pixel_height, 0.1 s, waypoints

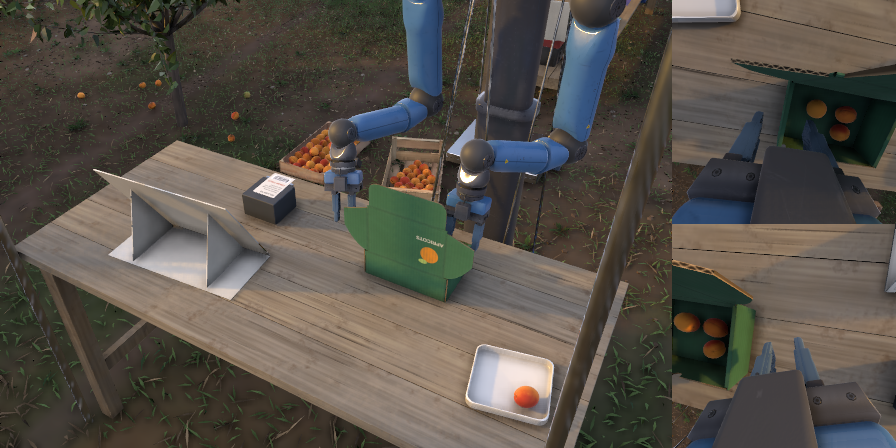R -11 1004 1332, -1 92 -40, -97 9 21, 29. L 274 963 1165, -9 98 -18, -85 1 52, 58. Base. Camera 1120, -2 61 79, 100 3 0

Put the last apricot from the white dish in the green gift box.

R343215115500501500500 L496254171499500500500 B500500500
